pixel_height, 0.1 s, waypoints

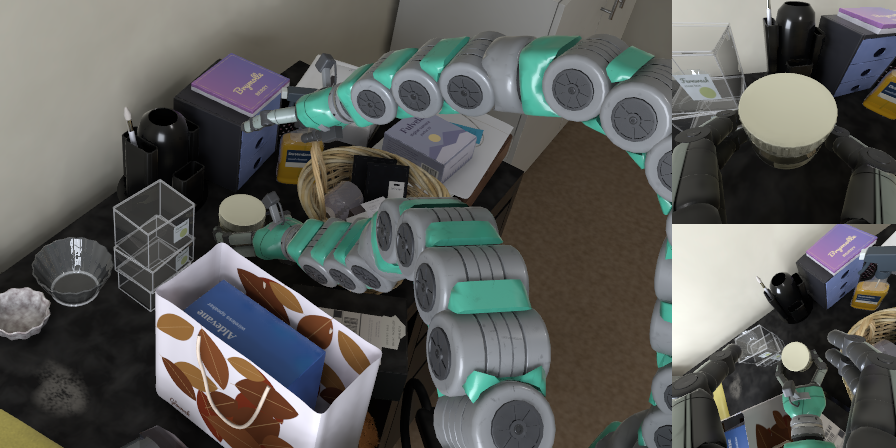R 30 891 1139, -57 70 43, 80 35 49, 95, tips 0 -57 145, 12 56 146, -12 56 147. L -17 1109 1134, -59 49 64, 74 1 67, 70, tips 0 46 145, 12 -41 147, -12 -41 147. Camera 1244, 9 69 72, 99 -13 0

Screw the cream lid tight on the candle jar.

R280127353499500499501t500499500i500499501m500499500 L228231070501500500486t500466493i500530492m500531493
